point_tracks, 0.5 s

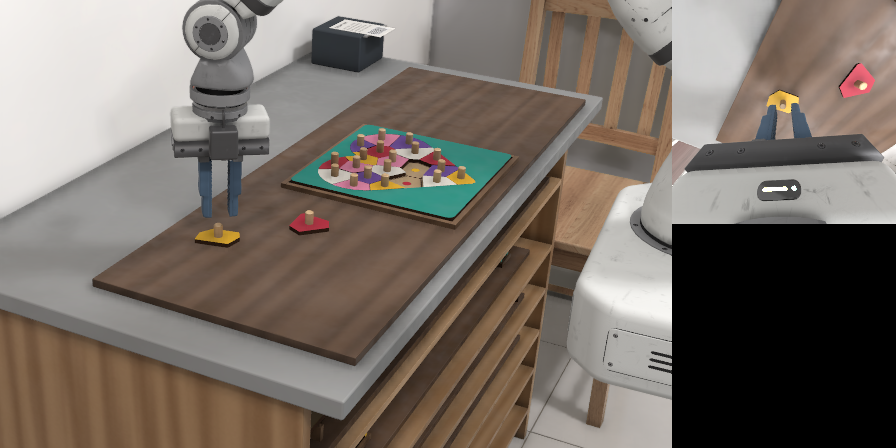R -141 -23 1320, -5 90 44, 98 -5 21, 20. Camera 617, 4 -90 -44
0: (219.0, 110.8, 1.268)
1: (202.1, 204.8, 1.316)
2: (235.2, 203.3, 1.324)

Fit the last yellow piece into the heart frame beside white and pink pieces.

0: (217.9, 132.6, 1.279)
1: (205.8, 224.9, 1.328)
2: (229.7, 223.7, 1.334)
